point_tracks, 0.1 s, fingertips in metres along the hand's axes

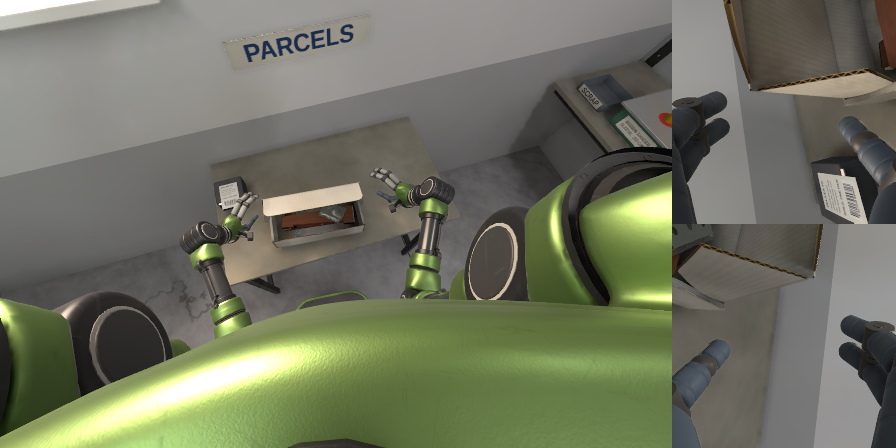R 152 -145 891, -71 -42 57, -29 -56 -77, 88, tips 0 -53 146, 12 52 147, -12 52 147. L -289 -58 866, 41 -64 65, -17 65 74, 88, tips 0 53 145, 12 -52 147, -12 -52 147. Base. Head -12 69. Camera 1813, 0 -36 -93
0: (405.8, 194.6, 0.822)
1: (379.2, 192.7, 0.932)
2: (374.4, 172.2, 0.849)
3 thumb: (0.000, -0.053, 0.146)
4 index: (0.012, 0.052, 0.147)
5 middle: (-0.012, 0.052, 0.147)
10: (229.4, 229.0, 0.787)
11: (254.1, 216.9, 0.906)
12: (251.6, 195.4, 0.825)
13 thumb: (0.000, 0.053, 0.145)
14 index: (0.012, -0.052, 0.147)
15 middle: (-0.012, -0.052, 0.147)
base: (0.000, 0.000, 0.000)
head: (-0.201, 1.199)

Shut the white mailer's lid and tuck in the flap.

0: (406.3, 196.5, 0.815)
1: (379.4, 194.2, 0.925)
2: (374.7, 173.7, 0.842)
10: (228.5, 231.4, 0.782)
11: (253.5, 218.7, 0.900)
12: (250.7, 197.2, 0.818)
base: (-0.001, 0.000, 0.000)
